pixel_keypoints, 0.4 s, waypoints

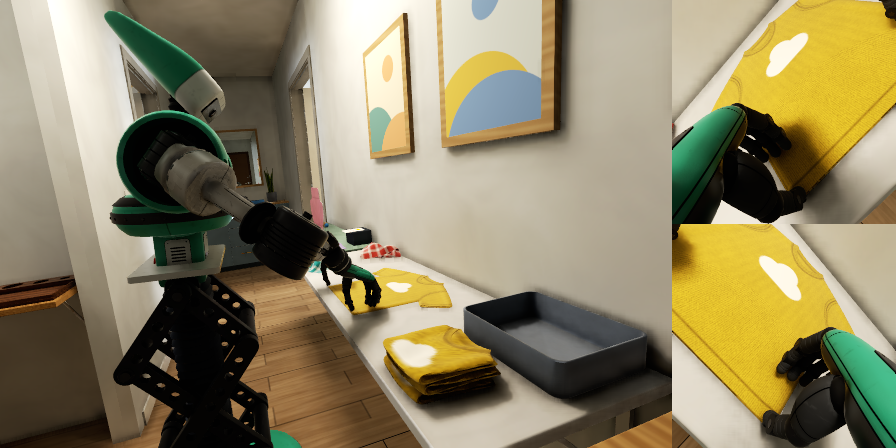R 69 230 945, 10 98 15, 85 -16 50, 42, tips 15 19 124, 21 76 126, 4 76 126, -12 76 122, -28 78 109. L 2 202 1156, 10 98 16, -99 10 -2, 42, tips 15 -18 124, 21 -75 125, 4 -75 125, -12 -76 122, -28 -78 110. Base. Camera 408, -9 -98 -16

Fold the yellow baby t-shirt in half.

R519562502513627500532616504t500500500i500500499m500500499r500500500l500500500 L496538501t500500500i500500500m500500499r500500500l500500500
